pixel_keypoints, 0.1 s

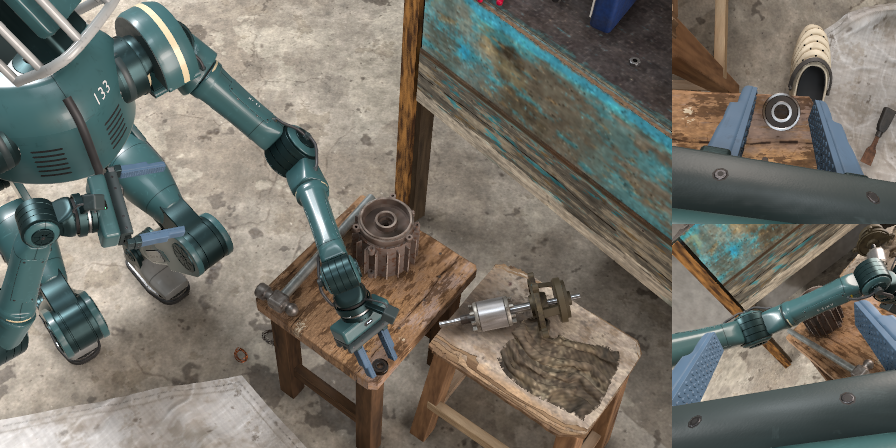R -279 -41 1553, 90 -19 40, 33 89 -32, 110. L 83 260 1766, 36 82 45, -75 54 -38, 44. Camera 1997, -2 -60 -80

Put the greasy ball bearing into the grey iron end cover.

R259481500 L521633502531722502555691502
